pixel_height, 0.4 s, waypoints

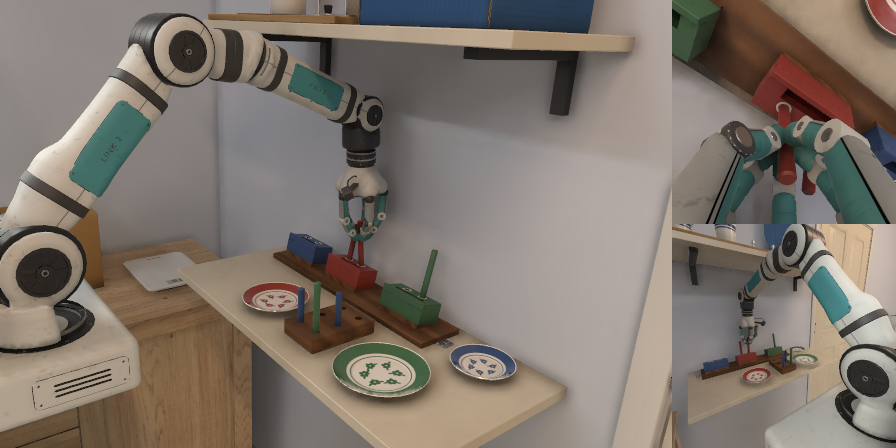R 69 404 1161, 5 100 5, -32 -3 95, 7, tips 0 -10 147, 12 -4 147, 7 10 147, -7 9 147, -10 -3 147. Base. Camera 534, 1 32 95, 100 -4 0

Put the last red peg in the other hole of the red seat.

R360234125501500498493t500510494i487504492m492487491r508489493l513504492
